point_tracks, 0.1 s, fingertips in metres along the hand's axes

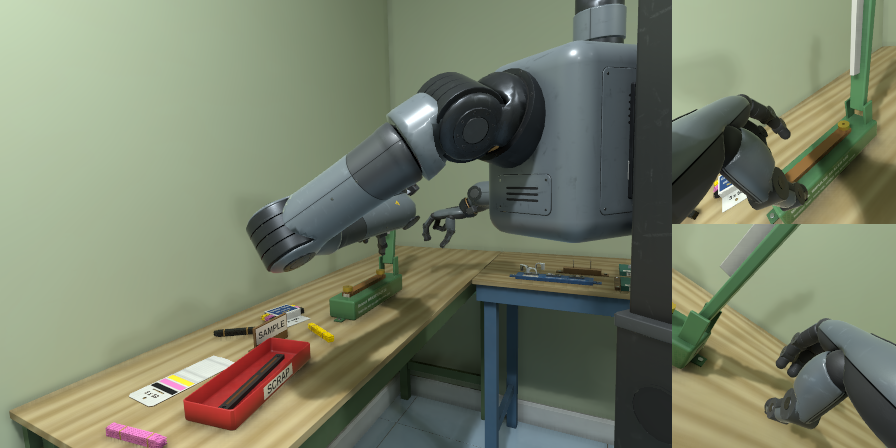R 323 52 1401, -24 91 33, -75 -39 53, 38, tips 17 20 123, 26 74 124, 6 74 124, -13 40 67. L 90 53 1099, 19 85 48, 60 29 -75, 38, tips 17 -9 123, 27 -83 125, 6 -44 74, -13 -40 67. Camera 392, -5 -99 -13
0: (446.3, 204.7, 1.362)
1: (442.2, 242.6, 1.386)
2: (426.6, 235.4, 1.417)
3 thumb: (0.017, 0.020, 0.123)
4 index: (0.026, 0.074, 0.124)
5 middle: (0.006, 0.074, 0.124)
6 ring: (-0.013, 0.040, 0.067)
10: (362.6, 202.4, 1.041)
11: (378.0, 247.3, 1.077)
12: (362.9, 240.0, 1.120)
13 thumb: (0.017, -0.009, 0.123)
14 index: (0.027, -0.083, 0.125)
15 middle: (0.006, -0.044, 0.074)
16 ring: (-0.013, -0.040, 0.067)

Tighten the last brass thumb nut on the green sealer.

0: (446.2, 204.6, 1.361)
1: (442.1, 242.5, 1.385)
2: (426.5, 235.2, 1.416)
3 thumb: (0.016, 0.020, 0.124)
5 middle: (0.006, 0.074, 0.125)
6 ring: (-0.013, 0.041, 0.067)
10: (363.4, 199.9, 1.007)
11: (377.8, 246.2, 1.047)
12: (361.9, 237.9, 1.089)
13 thumb: (0.017, -0.008, 0.123)
15 middle: (0.006, -0.044, 0.075)
